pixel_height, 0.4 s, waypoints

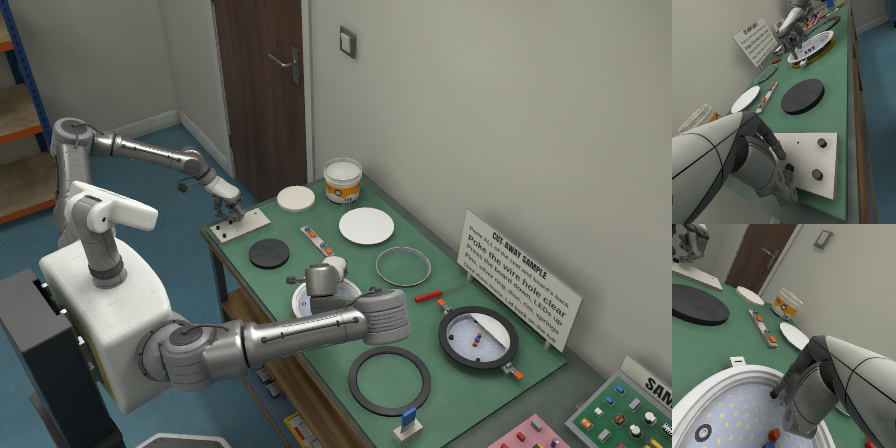R -10 1354 1272, 6 98 21, 27 -22 94, 0, tips 22 47 87, 19 54 135, 7 47 81, -11 44 71. L -335 1363 1562, 3 100 -1, -97 3 26, 7, tips 17 -34 122, 18 -68 124, 7 -47 80, -11 -44 71. Base. Camera 1402, 0 66 75, 100 0 0

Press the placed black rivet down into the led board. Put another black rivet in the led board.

R330291025499500501500t500500500i500498499m500500500r500500500 L230222023500500499497t500497500i500503500m500500499r500500500 B500500500
